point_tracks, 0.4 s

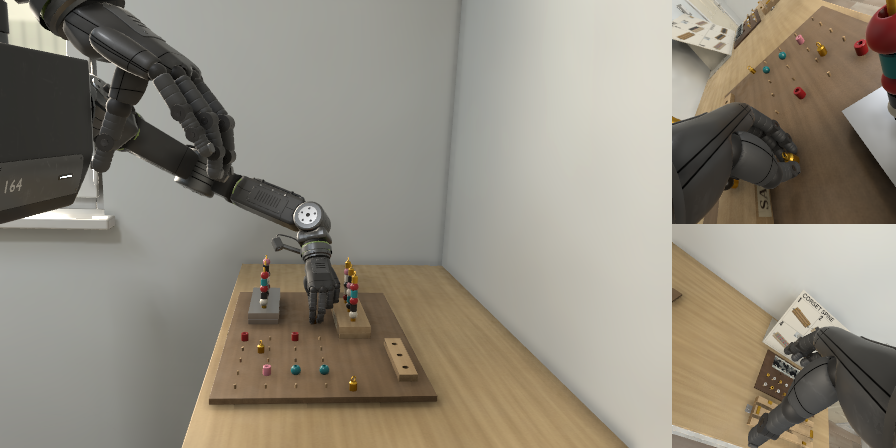R -138 -48 415, -4 98 20, 100 5 -8, 81, tips 13 -10 103, 18 89 104, 3 90 105, -11 90 102, -24 88 86. L -43 186 1057, -3 98 20, -26 -20 95, 6, tips 13 -30 104, 20 -49 105, 5 -47 105, -8 -34 53, -18 -34 48. Base. Camera 416, 3 -98 -20
0: (156.2, 0.6, 0.392)
1: (99.7, 159.1, 0.419)
2: (223.0, 164.7, 0.411)
3: (0.013, -0.010, 0.103)
4: (0.018, 0.089, 0.104)
5: (0.003, 0.090, 0.105)
6: (-0.011, 0.090, 0.102)
7: (-0.024, 0.088, 0.086)
10: (315.1, 257.8, 1.033)
11: (312.2, 313.0, 1.069)
12: (315.0, 317.8, 1.044)
13: (0.013, -0.030, 0.104)
14: (0.020, -0.049, 0.105)
15: (0.005, -0.047, 0.105)
16: (-0.008, -0.034, 0.053)
17: (-0.018, -0.034, 0.048)
base: (0.000, 0.000, 0.000)

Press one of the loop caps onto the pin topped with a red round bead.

0: (156.1, 0.5, 0.392)
1: (99.7, 159.0, 0.419)
2: (222.9, 164.6, 0.411)
10: (315.1, 256.7, 1.032)
11: (312.5, 312.5, 1.066)
12: (314.7, 316.1, 1.047)
13: (0.013, -0.034, 0.103)
14: (0.020, -0.047, 0.105)
15: (0.005, -0.044, 0.105)
16: (-0.008, -0.035, 0.051)
17: (-0.017, -0.033, 0.046)
